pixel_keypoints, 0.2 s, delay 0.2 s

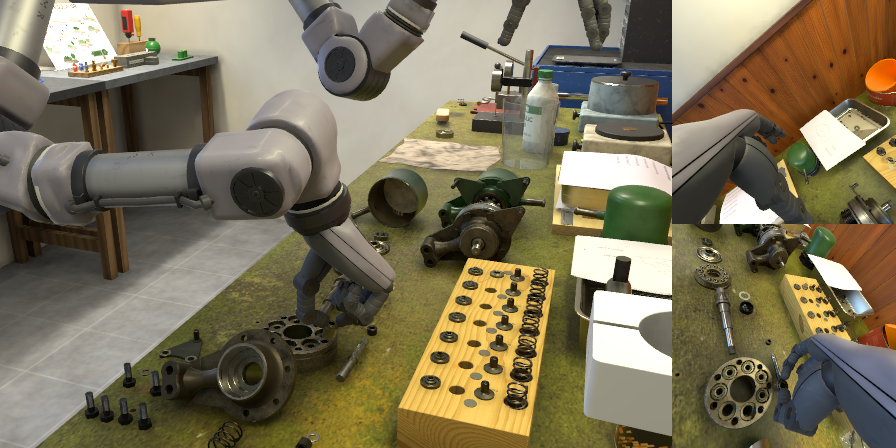R -7 112 711, -29 92 28, 90 15 42, 3, tips 15 36 108, 22 62 109, 5 45 63, -12 43 56, -28 40 51. L 285 -247 891, 0 94 35, -93 -13 34, 96, tips 15 12 123, 26 -105 124, 5 -106 125, -16 -106 122, -40 -102 103. Base. Camera 405, 0 -94 -35

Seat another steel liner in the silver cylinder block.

R518501505479654504494656501t503513493i499488494m500500500r500500500l500500500 L722109500 B500500500
